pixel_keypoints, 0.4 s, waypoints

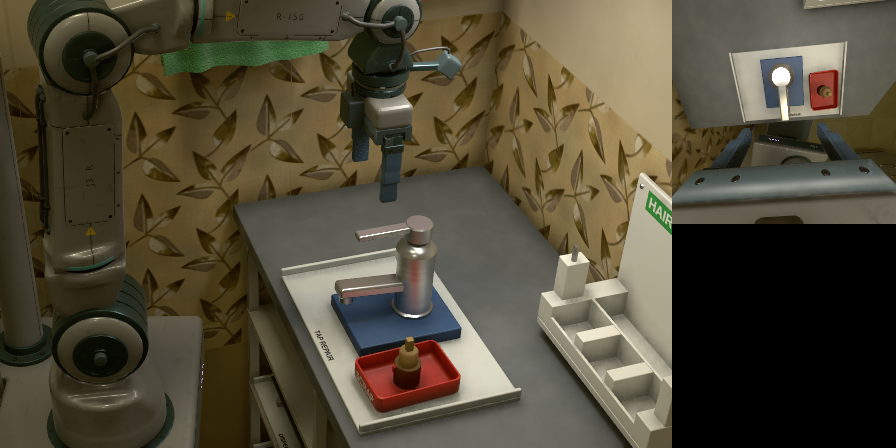R 49 -67 1427, -4 82 57, 33 55 -77, 90. Camera 1853, 3 -83 -56

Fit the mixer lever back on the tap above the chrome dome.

done
